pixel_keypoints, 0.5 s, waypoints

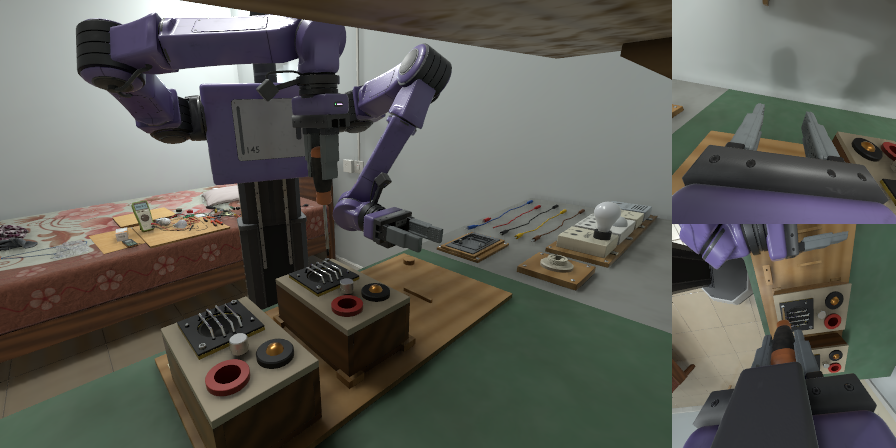R -24 -93 592, 4 95 32, 65 22 -72, 30. L 169 28 639, 63 28 -72, -77 22 -59, 54. Camera 1184, -4 -95 -32

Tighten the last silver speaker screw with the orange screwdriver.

R482321508484427493487429523 L542495500
